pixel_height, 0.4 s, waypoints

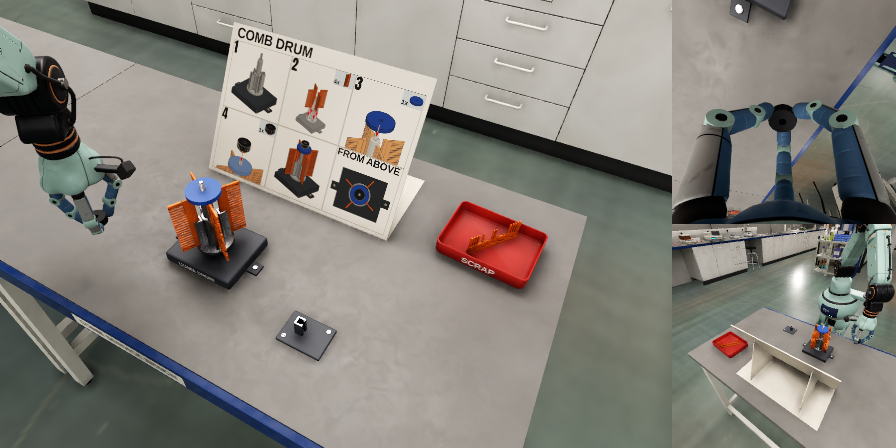R -398 606 574, 0 100 0, -59 1 -81, 25, tips 0 -21 145, 17 10 145, -18 10 146. Base. Camera 704, 1 73 68, 100 -1 0

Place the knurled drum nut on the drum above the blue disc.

R082175190500500500485t500510495i486492493m515491492
